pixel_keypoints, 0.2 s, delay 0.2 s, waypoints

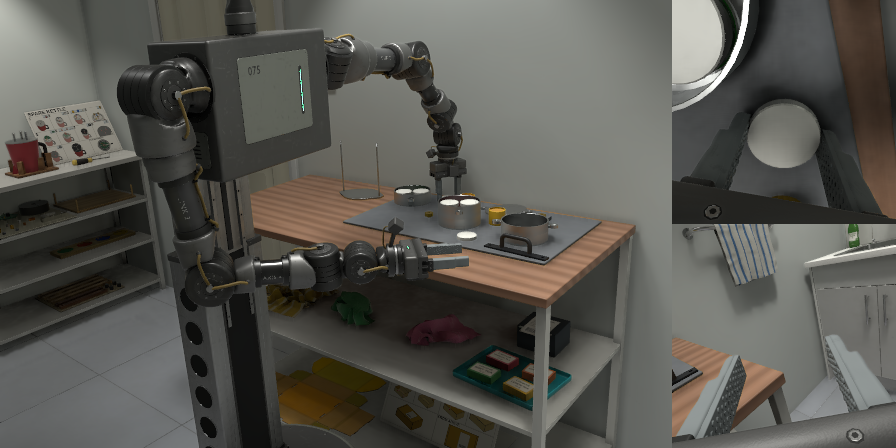R 258 65 1354, 100 -7 -1, 2 32 -95, 64. L 369 -90 2125, 7 95 32, 95 -16 28, 53. Base. Camera 1438, -7 -95 -32

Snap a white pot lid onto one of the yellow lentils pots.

R565551499618534500625556500 L617383478626436474608438483 B499500500
